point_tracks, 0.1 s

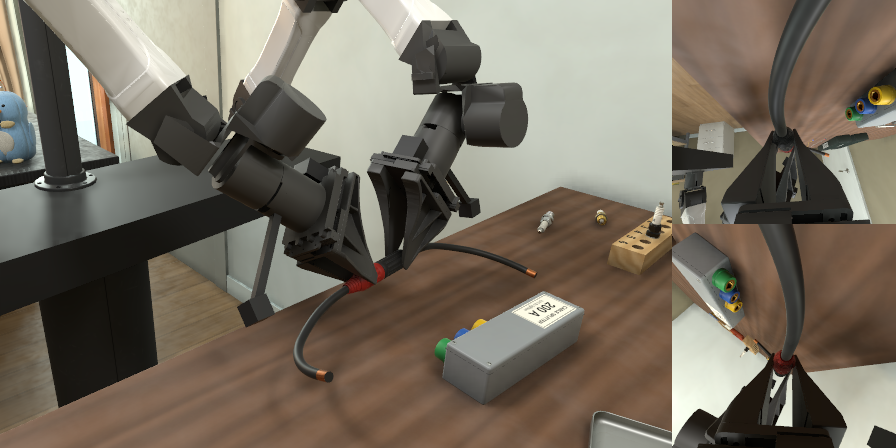R 29 60 633, 74 42 52, -65 24 72, 21. L 77 40 681, -47 84 -26, 75 23 -62, 21. Camera 360, 4 -92 -39
0: (275.8, 232.2, 0.570)
1: (373.5, 273.5, 0.618)
2: (348.8, 279.7, 0.647)
10: (440.8, 174.4, 0.713)
11: (413.1, 260.5, 0.669)
12: (385.3, 251.6, 0.694)

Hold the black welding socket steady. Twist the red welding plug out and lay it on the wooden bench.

0: (266.9, 238.9, 0.583)
1: (369.0, 272.0, 0.623)
2: (352.9, 282.0, 0.644)
10: (440.9, 174.3, 0.713)
11: (409.8, 259.4, 0.672)
12: (388.8, 252.7, 0.691)
